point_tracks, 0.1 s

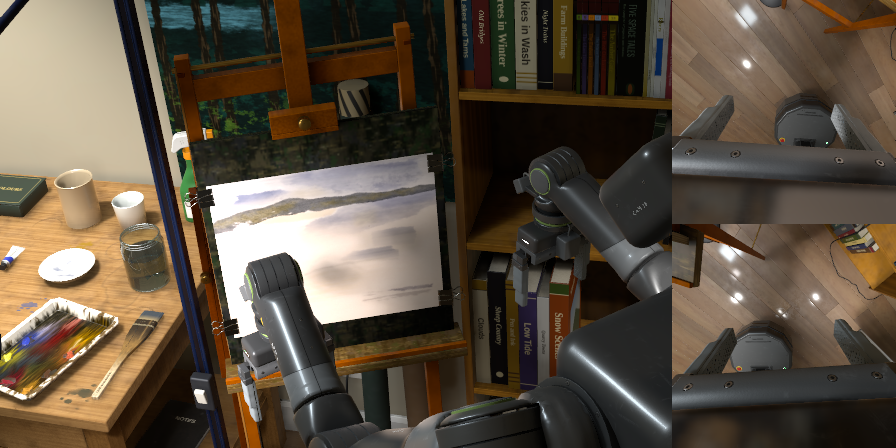R 346 97 1800, 6 83 55, 86 -33 40, 110. L -63 251 1641, 11 84 54, 88 -33 33, 110. Camera 2138, -10 -83 -54
0: (553.4, 221.0, 1.734)
1: (518.0, 297.4, 1.774)
2: (581.2, 269.1, 1.826)
10: (281.1, 330.4, 1.576)
11: (331.1, 378.1, 1.663)
12: (251.5, 411.7, 1.619)

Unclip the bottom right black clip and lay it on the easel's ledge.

0: (552.7, 220.7, 1.735)
1: (521.0, 292.3, 1.780)
2: (562.7, 270.9, 1.829)
10: (281.3, 330.5, 1.576)
11: (331.2, 378.1, 1.663)
12: (251.7, 411.8, 1.619)
